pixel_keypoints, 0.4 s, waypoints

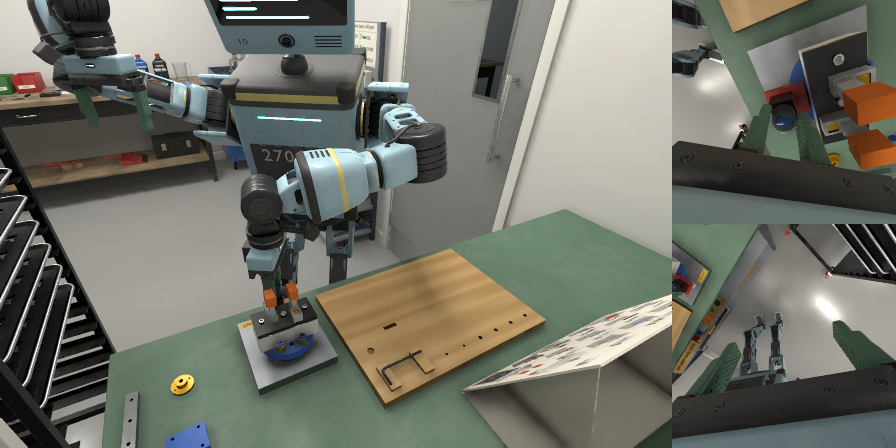R -427 -201 692, 0 85 53, -98 -10 17, 110. L -128 134 715, 1 85 53, -10 52 -85, 31. Base. Camera 603, 0 -85 -53

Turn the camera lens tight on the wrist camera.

R263248500 L430524500445605509430588491
